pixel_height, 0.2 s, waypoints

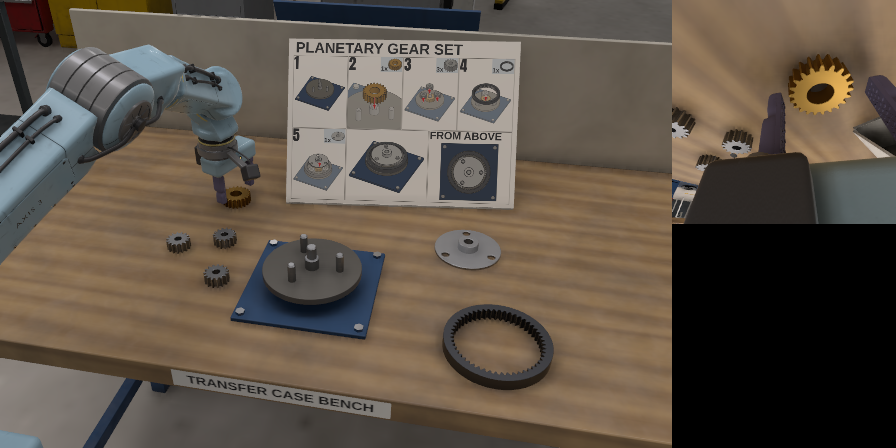R -208 615 1010, 0 100 1, 55 -1 84, 67. Base. Camera 644, 0 56 83, 100 0 0

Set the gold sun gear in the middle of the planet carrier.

R223201014 B500500500
